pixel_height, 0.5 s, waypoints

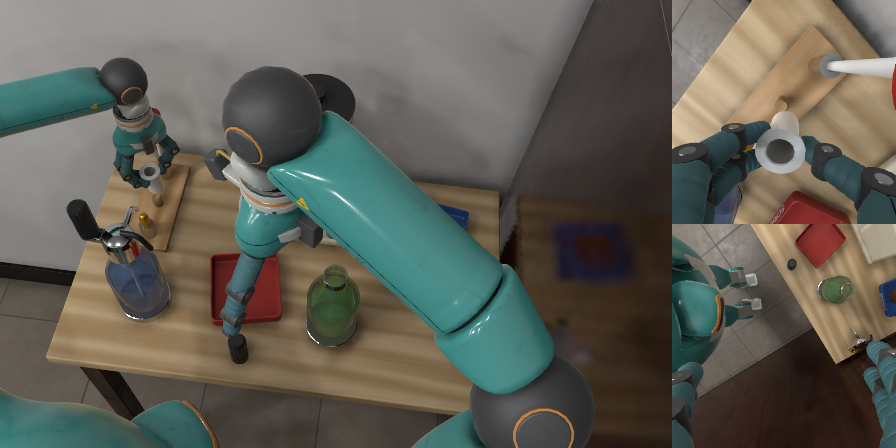R -30 616 325, 0 100 -1, 60 1 80, 126, tips 0 -75 146, 12 74 147, -12 74 147. L -292 1018 732, 0 100 0, 84 0 54, 19, tips 0 18 144, 12 -18 146, -12 -18 146. Base. Camera 1142, 4 85 53, 100 -4 0

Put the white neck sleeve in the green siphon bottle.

R283258566500497500500t500500500i500500500m500500500 L217196218500513500485t500489496i500509498m500509498 B500500500
